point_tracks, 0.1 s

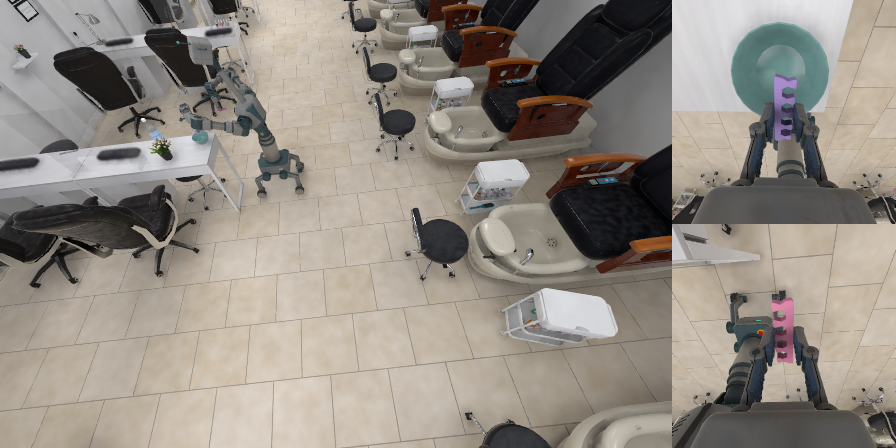R -1119 -1120 2465, 7 53 84, -6 -84 54, 23. L -1263 -865 2333, 7 53 85, -7 -84 53, 23. Base. Camera 2299, -7 -53 -84
0: (213.8, 95.8, 2.364)
1: (219.3, 108.9, 2.453)
2: (220.1, 106.2, 2.476)
10: (190.3, 117.3, 2.231)
11: (198.0, 127.3, 2.344)
12: (197.0, 130.3, 2.321)
base: (0.000, 0.000, 0.000)

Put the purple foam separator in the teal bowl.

0: (213.8, 95.8, 2.363)
1: (219.3, 108.8, 2.453)
2: (220.1, 106.3, 2.475)
10: (191.0, 121.0, 2.260)
11: (198.6, 130.8, 2.373)
12: (197.6, 133.7, 2.351)
